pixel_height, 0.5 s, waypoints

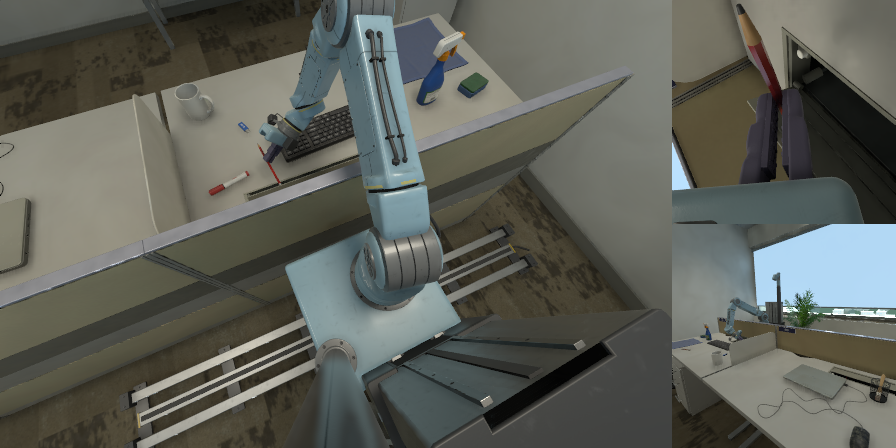R -199 644 483, -63 56 -54, 43 83 36, 5. Base. Camera 726, 0 92 38, 100 0 0

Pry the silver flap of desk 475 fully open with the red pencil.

R274163073494509478495
